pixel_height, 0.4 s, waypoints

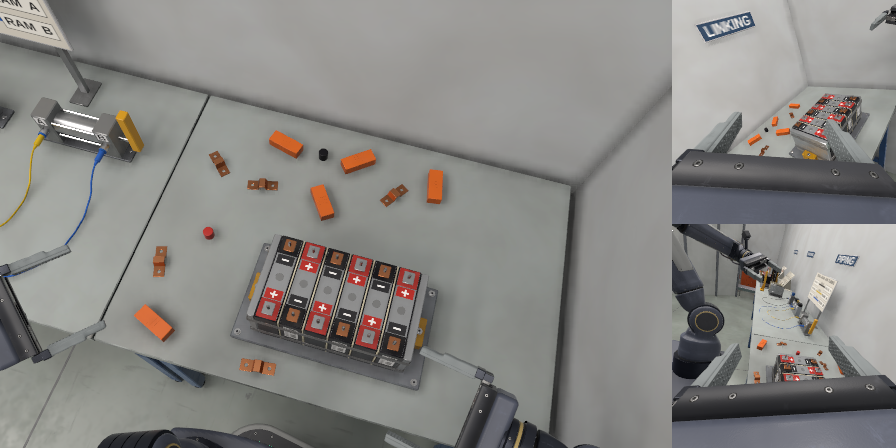R 130 717 95, -88 14 45, 37 -38 85, 110. L -324 706 231, 84 14 52, 43 41 -80, 103. Base. Camera 1099, 4 90 43, 100 -4 0

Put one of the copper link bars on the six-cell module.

R411395382 L165323259469518527441
